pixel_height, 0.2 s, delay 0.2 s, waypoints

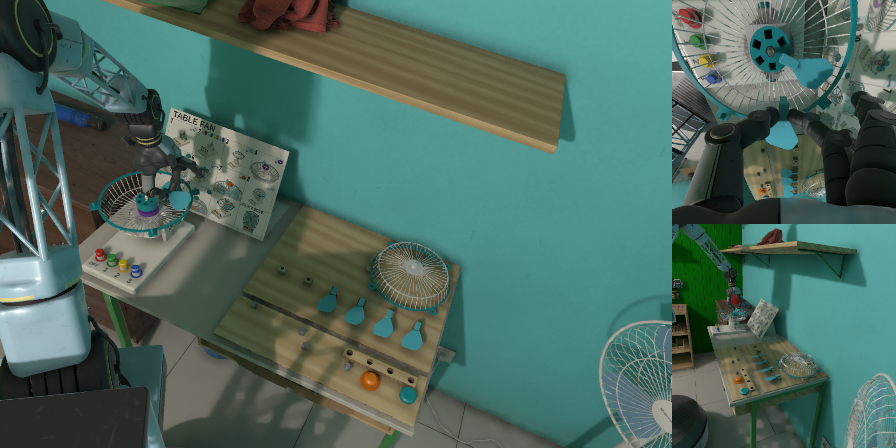R -333 917 969, 11 99 9, 48 -13 87, 8, tips 0 -18 175, 30 95 176, 0 14 177, -30 96 176. Camera 1151, 10 71 70, 99 -14 0

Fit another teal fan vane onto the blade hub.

R154186229500482500492t500515494i500500500m500479490r500500500
